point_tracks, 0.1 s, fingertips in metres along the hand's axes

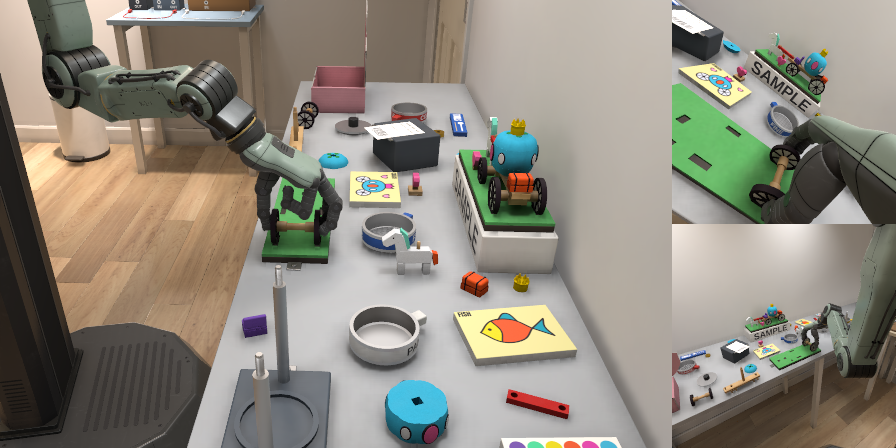R -68 -4 1029, -1 87 49, 100 3 -3, 76, tips 20 9 149, 30 104 150, 8 104 150, -13 51 68. Base. Camera 558, 0 -87 -49
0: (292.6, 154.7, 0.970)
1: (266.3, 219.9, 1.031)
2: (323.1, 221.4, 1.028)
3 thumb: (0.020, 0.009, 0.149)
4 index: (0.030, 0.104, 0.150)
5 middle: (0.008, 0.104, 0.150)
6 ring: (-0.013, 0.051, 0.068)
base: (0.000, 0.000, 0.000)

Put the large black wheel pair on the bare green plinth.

0: (292.8, 155.9, 0.971)
1: (266.7, 220.9, 1.032)
2: (322.7, 222.4, 1.029)
